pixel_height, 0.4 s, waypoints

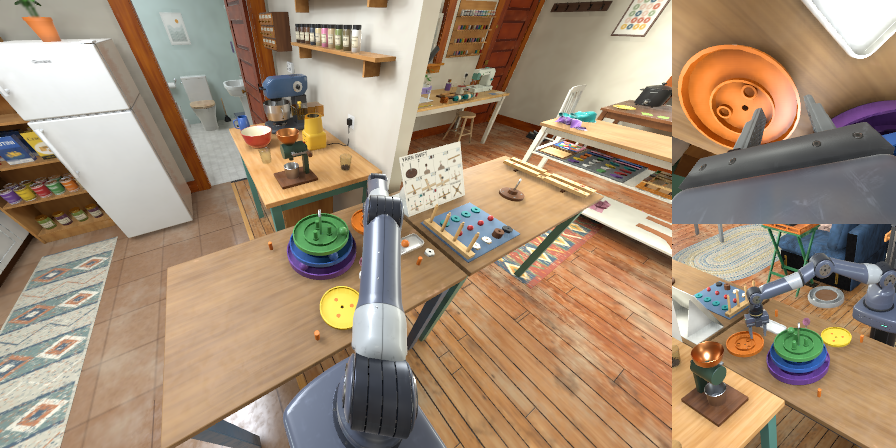R 159 693 758, -1 100 -1, -12 -1 -99, 57. Base. Head -30 42. Camera 749, 0 67 74, 100 0 0

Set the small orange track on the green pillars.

R369229025500501500500 B500500500
